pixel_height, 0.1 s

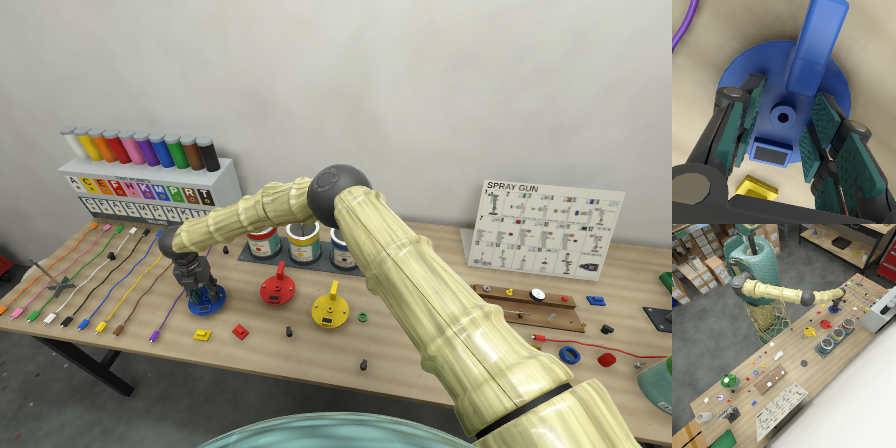R -405 778 511, 0 100 -1, 99 0 16, 40. Base. Camera 817, 0 69 73, 100 0 0

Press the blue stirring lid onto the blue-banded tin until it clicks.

R204294036500500500500 B500500500
